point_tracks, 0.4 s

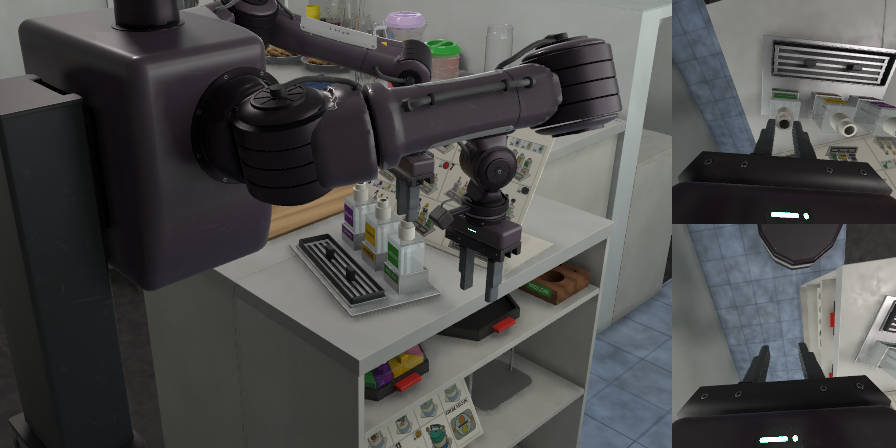R 223 99 1235, 2 90 43, -63 -33 70, 40. L 133 -23 1482, 1 90 43, -41 -39 82, 24. Base. Camera 783, -1 -90 -43
0: (482.9, 216.6, 1.183)
1: (492.9, 293.7, 1.214)
2: (463.5, 279.0, 1.256)
10: (407.7, 150.1, 1.430)
11: (400.2, 206.1, 1.500)
12: (411.7, 214.9, 1.463)
base: (0.000, 0.000, 0.000)

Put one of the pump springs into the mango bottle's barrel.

0: (483.1, 216.6, 1.183)
1: (493.0, 293.8, 1.213)
2: (463.7, 279.0, 1.256)
10: (394.8, 134.8, 1.429)
11: (388.0, 191.5, 1.499)
12: (399.1, 200.0, 1.463)
